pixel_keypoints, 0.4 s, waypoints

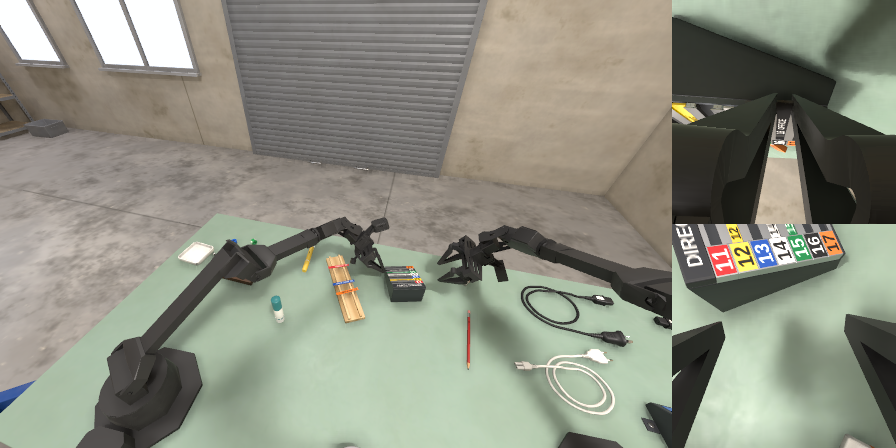R 315 140 775, -56 54 63, 28 -59 76, 66. L 150 143 840, 67 70 25, -4 -31 95, 8. Camera 680, 0 -78 -63

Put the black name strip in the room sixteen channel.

R641540500 L519532502542564508545574491
